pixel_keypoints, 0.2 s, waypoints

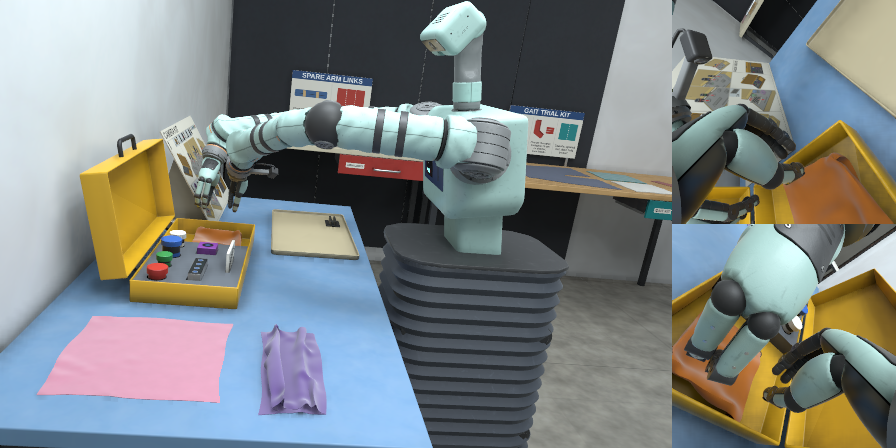R -338 -54 1454, -22 94 26, -13 23 -96, 16, tips 13 25 105, 18 53 106, 3 53 106. L -263 -47 1462, -22 94 26, 26 32 -91, 16, tips 13 -25 104, 18 -54 105, 4 -54 105. Base. Camera 488, 11 -96 -28

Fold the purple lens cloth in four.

R376400499372465503367470498i500500500m500500500 L406405500399476498398469503t500501500i500500500m500500500 B500500500
